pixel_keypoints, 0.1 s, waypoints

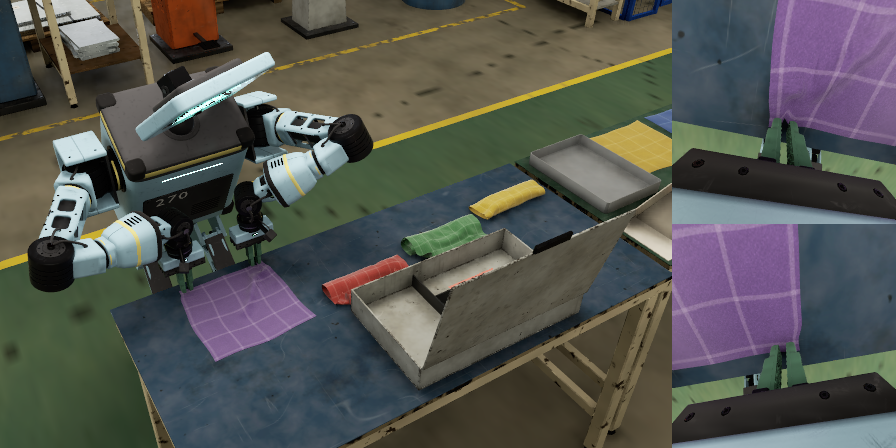R -397 166 1865, 1 79 61, -85 33 -41, 9. L -226 100 1949, 2 80 60, -86 32 -40, 9. Base. Camera 1272, -1 -80 -61

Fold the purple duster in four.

R345541501356589500348594502 L413503499415556501421551499 B500500500
